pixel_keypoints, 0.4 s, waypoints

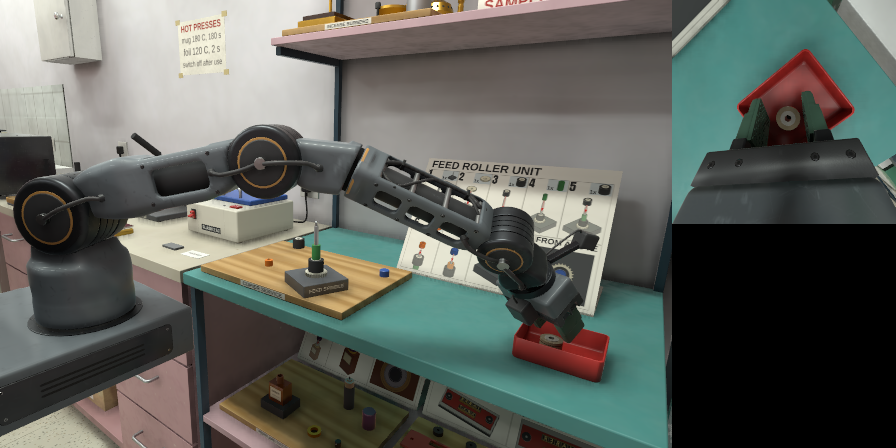R 342 151 656, 59 68 43, 41 21 -89, 42. Base. Camera 1208, 2 -97 -23

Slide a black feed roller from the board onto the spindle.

R663486527 B500500500
